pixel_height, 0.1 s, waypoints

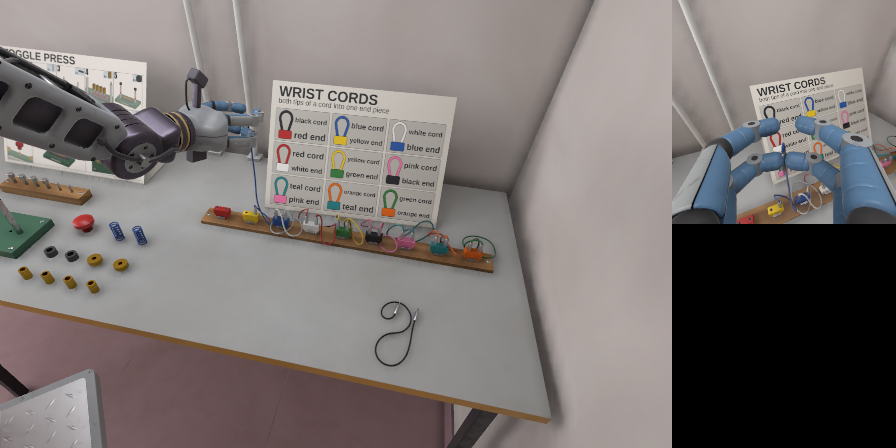R -155 341 654, 47 29 83, 87 1 -49, 15, tips 18 -11 141, 18 20 144, -18 8 130, -18 -9 131. Camera 622, 2 67 74, 100 -3 0

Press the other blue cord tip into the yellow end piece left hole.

R254114259530516493500t500501499i500500500m500474479r500526479
